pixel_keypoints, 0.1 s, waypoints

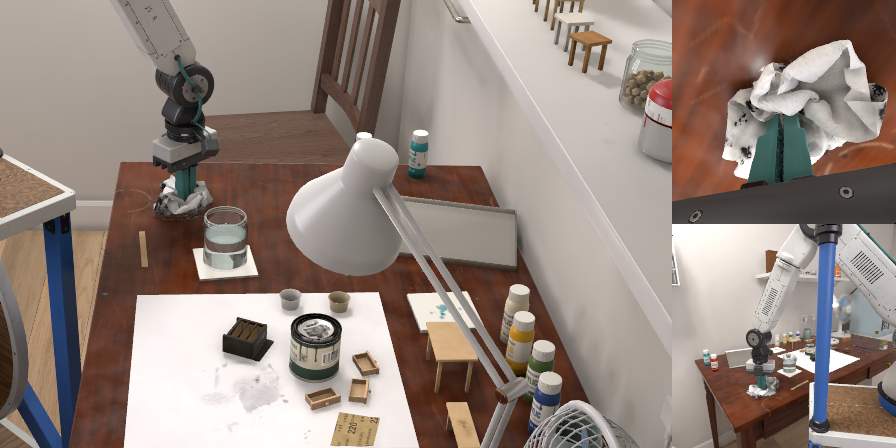R -269 -49 1927, -6 87 49, -64 34 -69, 3. Camera 940, 6 -87 -49

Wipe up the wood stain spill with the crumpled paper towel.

R335364503343451504331458502
